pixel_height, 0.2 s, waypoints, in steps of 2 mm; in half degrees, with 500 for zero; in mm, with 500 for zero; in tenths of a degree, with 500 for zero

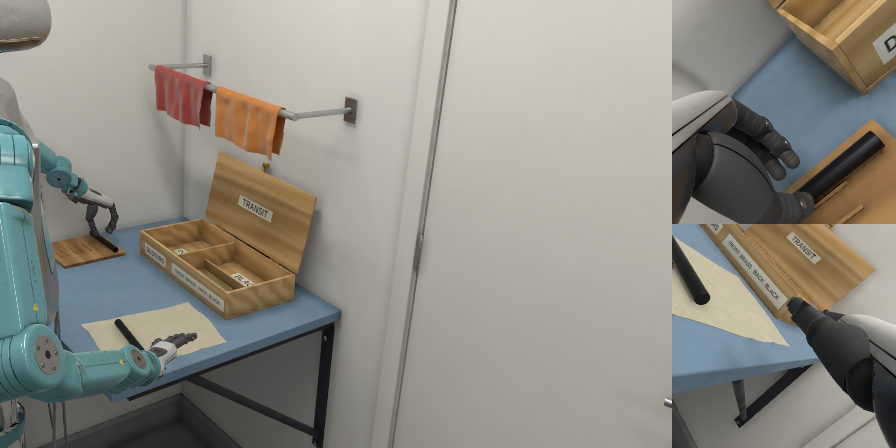R -270 856 1253, 13 91 39, 28 -42 87, 30, tips 56 104 75, 26 143 97, 4 154 102. L -607 822 1931, 3 100 3, -73 5 -68, 23, tips 15 -28 124, 21 -66 125, 4 -66 125. Base. Camera 1675, 3 36 93, 100 -9 0

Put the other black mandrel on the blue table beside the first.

R167380410499499501501t500500500i500500500m500499501 L102231424500500500499t500501500i500500500m500500500 B500500500
